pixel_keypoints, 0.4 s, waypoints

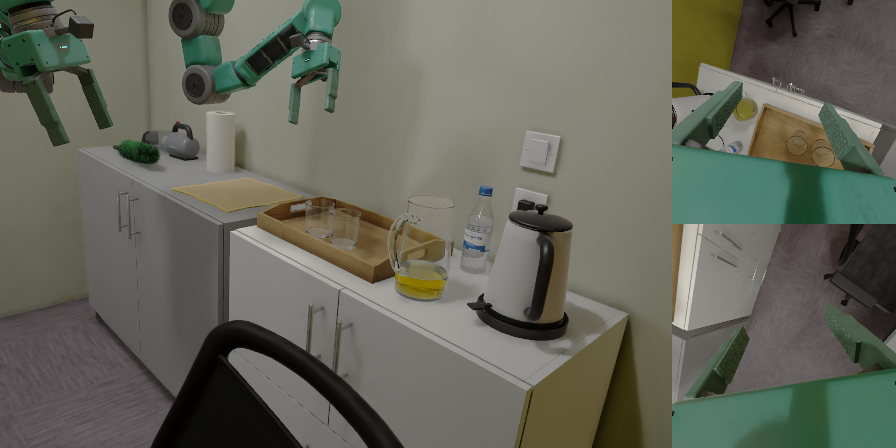R -382 -145 790, 26 91 33, -15 38 -91, 104. L -54 -242 1136, -8 98 -20, -71 8 70, 104. Base. Camera 499, 7 -95 -31

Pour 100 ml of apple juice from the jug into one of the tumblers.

R213235500271344500223369500 L480257500457341500495321500 B500501501
